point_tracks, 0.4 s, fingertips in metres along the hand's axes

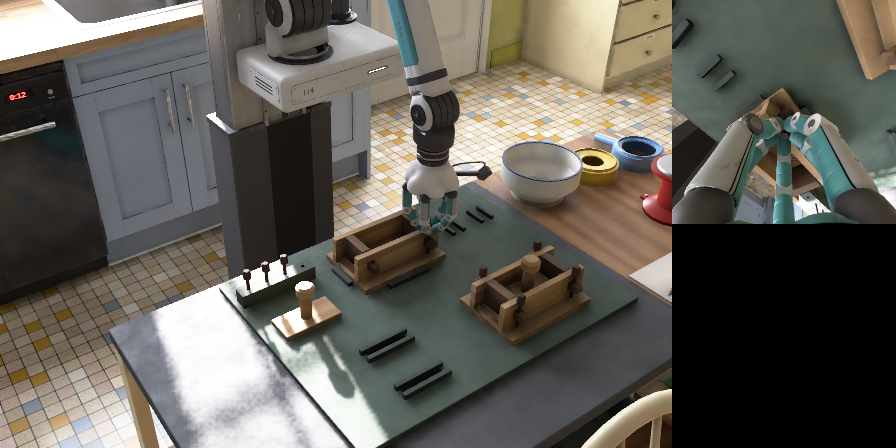R 185 1 1486, 4 82 58, -83 35 -44, 10, tips 0 -12 147, 12 -4 146, 8 11 146, -8 11 146, -12 -4 146. Base. Camera 956, -2 -82 -57
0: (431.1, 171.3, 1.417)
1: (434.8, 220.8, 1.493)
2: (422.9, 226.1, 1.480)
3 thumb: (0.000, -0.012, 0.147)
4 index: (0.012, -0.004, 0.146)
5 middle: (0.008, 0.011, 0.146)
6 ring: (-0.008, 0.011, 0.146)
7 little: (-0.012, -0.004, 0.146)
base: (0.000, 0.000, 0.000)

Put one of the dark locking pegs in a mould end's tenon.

0: (430.9, 171.4, 1.418)
1: (435.3, 220.5, 1.495)
2: (422.0, 226.4, 1.480)
3 thumb: (0.000, -0.014, 0.147)
4 index: (0.013, -0.004, 0.146)
5 middle: (0.009, 0.013, 0.146)
6 ring: (-0.009, 0.013, 0.147)
7 little: (-0.013, -0.004, 0.146)
